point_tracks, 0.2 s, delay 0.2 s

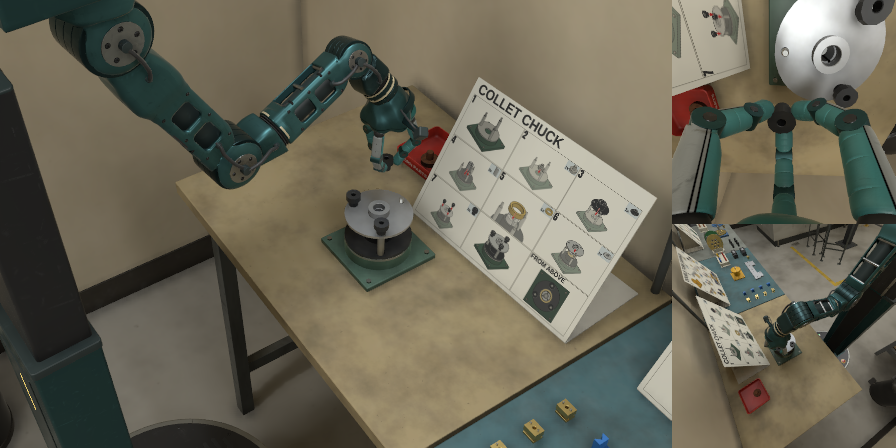R 93 -120 1680, 1 71 70, -99 8 -7, 21, tips 0 -20 151, 15 9 152, -17 10 152. Base. Camera 2101, -1 -71 -70
0: (387.0, 106.6, 1.595)
1: (395.9, 157.4, 1.681)
2: (374.0, 159.1, 1.678)
3: (0.000, -0.020, 0.151)
4: (0.015, 0.009, 0.152)
5: (-0.017, 0.010, 0.152)
base: (0.000, 0.000, 0.000)

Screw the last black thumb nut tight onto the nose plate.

0: (403.6, 130.1, 1.580)
1: (407.5, 179.8, 1.666)
2: (394.0, 182.5, 1.662)
3: (0.000, -0.010, 0.147)
4: (0.001, 0.001, 0.145)
5: (-0.003, 0.001, 0.145)
